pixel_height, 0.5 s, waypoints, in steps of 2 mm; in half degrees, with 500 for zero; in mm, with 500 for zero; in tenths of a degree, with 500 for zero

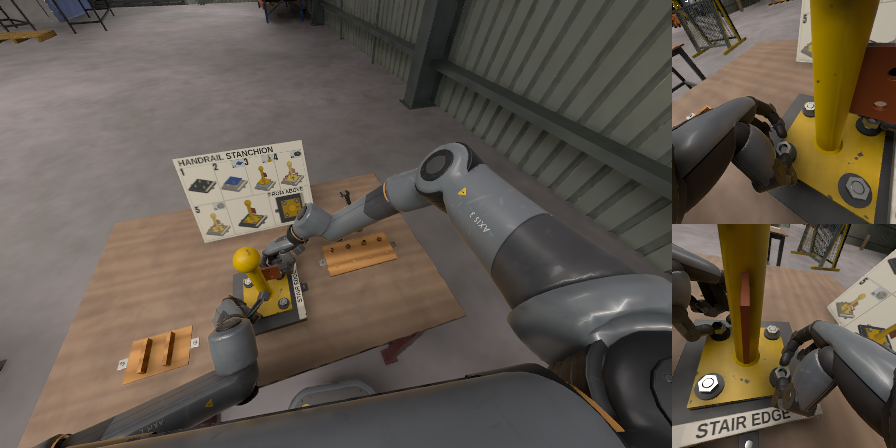R -178 624 328, -6 93 -37, -97 4 23, 9, tips 17 27 108, 25 59 109, 6 45 63, -14 43 56. L -239 626 212, 19 93 32, 92 -5 -39, 12, tips 18 -26 107, 26 -66 109, 6 -44 75, -13 -40 67. Base. Camera 1523, 0 77 64, 100 0 0

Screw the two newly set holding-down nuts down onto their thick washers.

R277271450500500500505t500498499i501507500m500499508r500499507 L248310449500500500499t500500500i500500500m500500500r500500499 B500500500
